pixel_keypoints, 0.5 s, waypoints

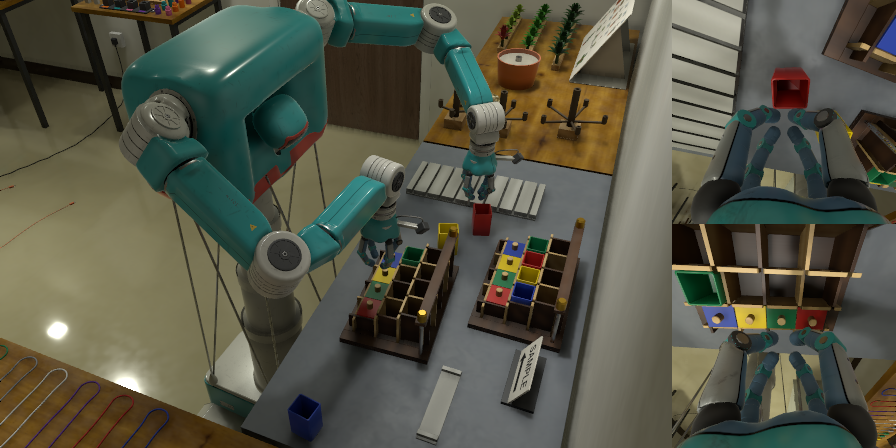R 93 75 1328, 2 78 62, -90 28 -34, 22, tips 0 -18 123, 18 0 123, 0 17 123, -18 0 123. L 354 -78 1560, 4 78 63, 63 47 -62, 17, tips 0 15 123, 15 0 123, 0 -15 123, -15 0 123. Base. Camera 1045, -5 -78 -62

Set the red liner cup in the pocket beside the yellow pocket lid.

R492536383504601390483614387t500500500i500500500m500500500r500500500 L645397499647463497634452500t500500500i501500500m500499500r499500500 B500500500
